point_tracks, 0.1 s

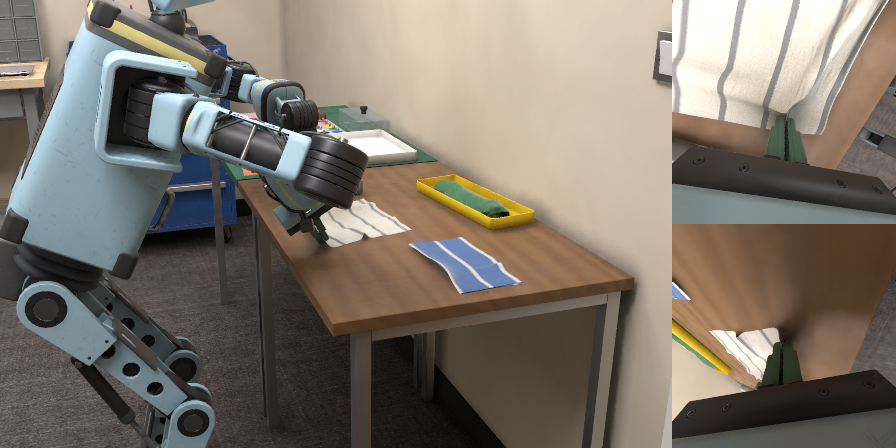R -31 25 1643, 34 60 73, -82 57 -8, 2. L -64 -50 1855, 10 98 19, -88 17 -44, 2. Base. Camera 1381, -1 -94 -34
0: (298.7, 200.0, 1.556)
1: (324.4, 232.1, 1.644)
2: (315.9, 238.0, 1.642)
10: (302.8, 152.0, 1.833)
11: (303.9, 202.9, 1.850)
12: (312.3, 201.3, 1.860)
base: (0.000, 0.000, 0.000)

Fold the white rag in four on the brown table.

0: (298.7, 200.0, 1.556)
1: (324.2, 232.3, 1.644)
2: (316.3, 237.7, 1.642)
10: (301.1, 153.8, 1.832)
11: (302.4, 204.5, 1.851)
12: (310.3, 203.1, 1.861)
